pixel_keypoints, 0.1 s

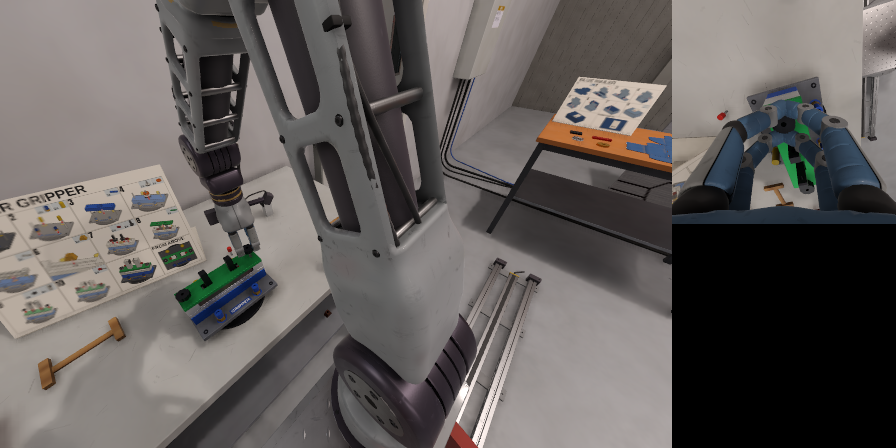R -223 59 579, 0 75 66, 54 55 -63, 0, tips 20 -2 145, 18 4 145, -18 3 145, -18 -4 146. Base. Camera 564, 0 -75 -66

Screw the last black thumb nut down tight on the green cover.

R397477500t499506497i500490496m500491495r500510495 B500500500
